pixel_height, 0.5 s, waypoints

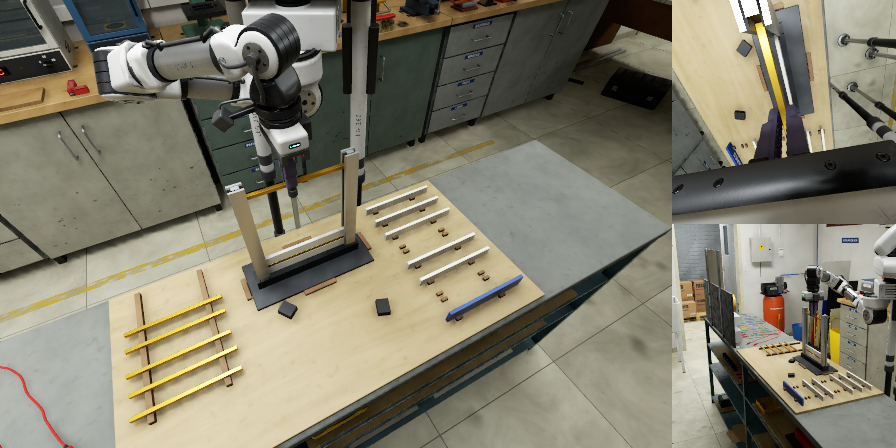R -90 397 456, 0 100 -1, -44 0 90, 7. Base. Camera 695, -1 75 66, 100 2 0

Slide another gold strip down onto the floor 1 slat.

R296224169501500499493 B500500500
